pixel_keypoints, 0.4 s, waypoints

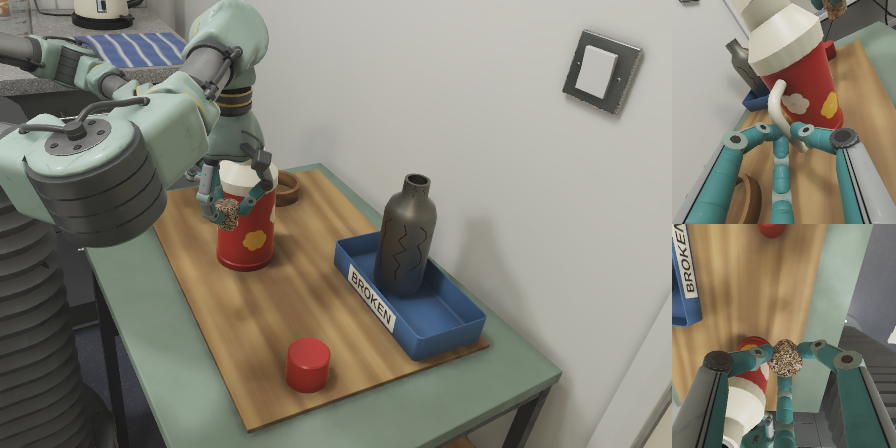R -154 -25 818, -11 83 54, -99 -4 -14, 29, tips 0 -21 145, 22 12 146, -18 12 146. L -195 -80 1038, 74 61 -29, -59 38 -71, 5, tips 0 16 145, 8 -5 145, -2 -5 143. Base. Camera 622, 11 -83 -54

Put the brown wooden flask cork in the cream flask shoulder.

R408243531417363531394365523t500532479i458476464m541476463 L349376500386437498398428502t497478487i490523487m517513484 B500500500
